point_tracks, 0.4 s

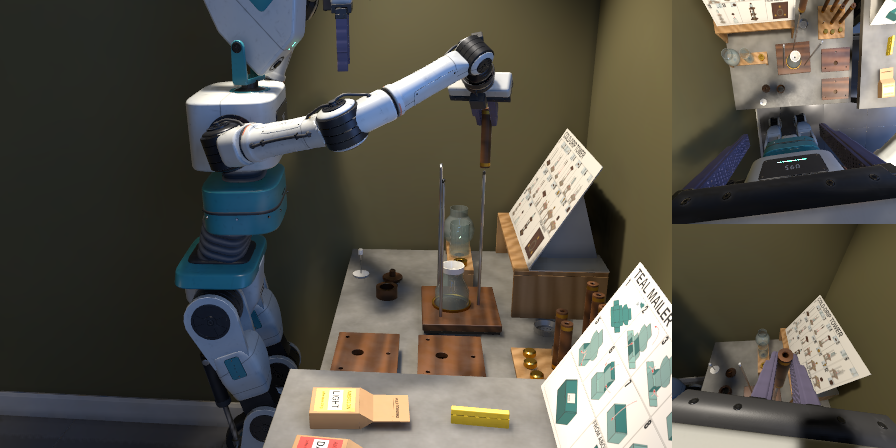R 349 -243 1596, 29 35 89, 93 9 -35, 22. L 19 -391 1673, 3 94 34, -5 34 -94, 128. Base. Camera 1555, -3 -94 -34
0: (480.5, 90.9, 1.490)
1: (477.0, 117.6, 1.604)
2: (495.3, 118.4, 1.589)
10: (341.4, 9.9, 1.632)
11: (341.6, 65.5, 1.603)
12: (343.9, 58.0, 1.742)
base: (0.000, 0.000, 0.000)

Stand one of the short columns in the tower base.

0: (479.9, 94.6, 1.492)
1: (478.5, 120.8, 1.605)
2: (492.8, 121.3, 1.594)
10: (341.4, 9.9, 1.632)
11: (341.6, 65.6, 1.603)
12: (343.9, 58.1, 1.742)
